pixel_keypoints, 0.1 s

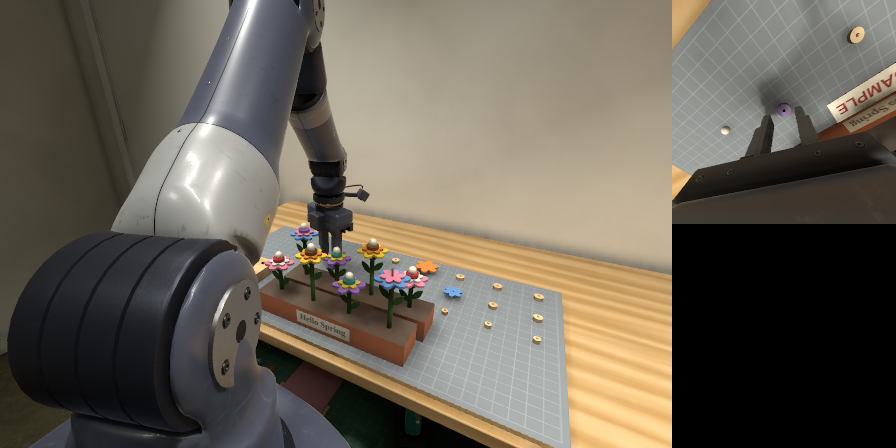R -14 72 785, 2 92 39, 64 29 -71, 33. Base. Camera 421, -1 -92 -39

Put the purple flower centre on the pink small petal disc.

R492475502
